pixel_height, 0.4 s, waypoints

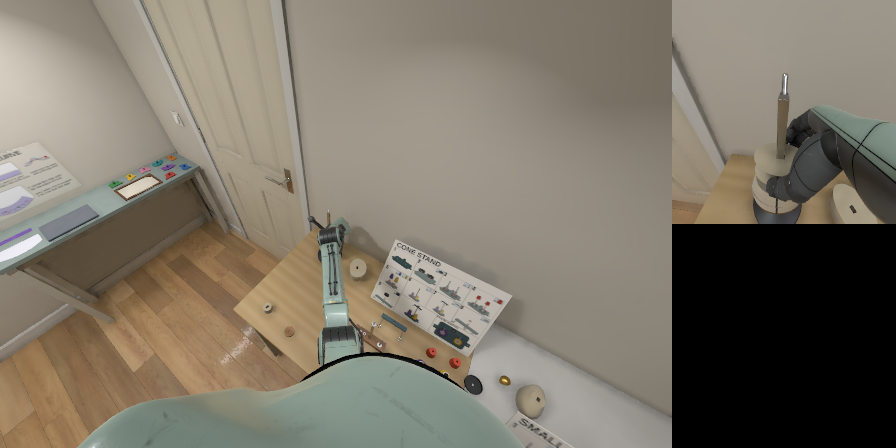R -26 803 679, -36 85 38, 72 0 70, 49, tips 20 20 149, 30 88 150, 8 89 150, -14 52 68. Base. Head 28 48. Camera 991, 0 74 67, 100 0 0

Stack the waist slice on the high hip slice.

R329234165500500500486t500502500i500499500m500499500r500500500 B500500500
